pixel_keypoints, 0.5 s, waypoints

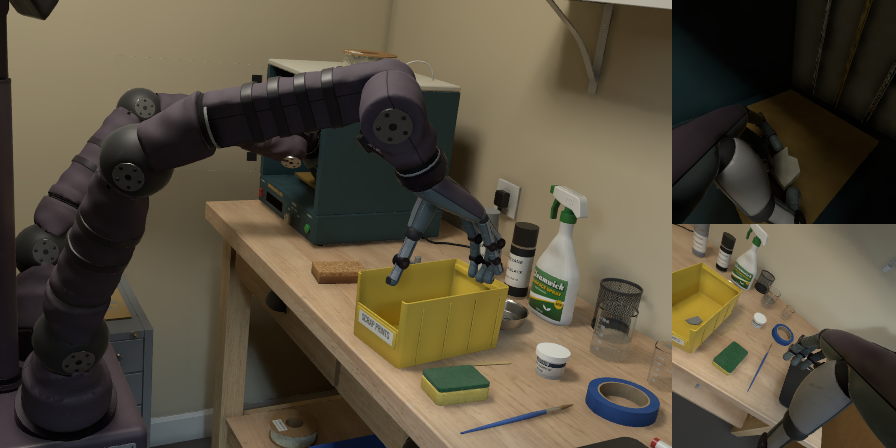R 135 67 1042, -10 95 30, 90 -5 44, 114, tips 15 -24 137, 21 109 141, 4 109 141, -13 110 136, -28 111 118. L 23 -92 1989, 51 81 30, 7 31 -95, 30, tips 16 -10 123, 15 -75 124, 7 -35 80, -9 -32 70, -22 -32 63. Camera 628, 10 -95 -31

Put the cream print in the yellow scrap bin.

R611446500 L484388500509449503507443497t499491499i500510499m500500499r500500500l500500500
